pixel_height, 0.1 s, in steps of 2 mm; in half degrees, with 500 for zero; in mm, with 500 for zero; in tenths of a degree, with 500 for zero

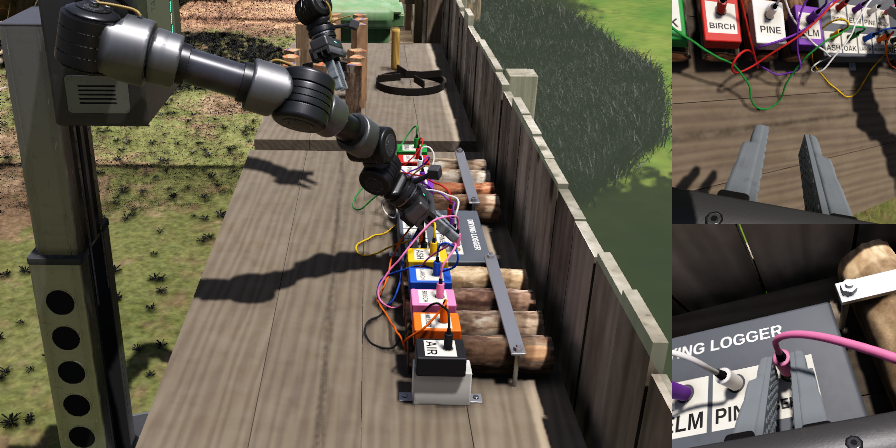R 246 759 1608, 75 66 -2, -4 1 -100, 12. L 10 556 2054, 33 85 -42, -35 -31 -89, 27. Base. Camera 1701, 0 42 91, 100 0 0

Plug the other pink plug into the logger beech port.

R451234469500500501488 L340084573 B500500500
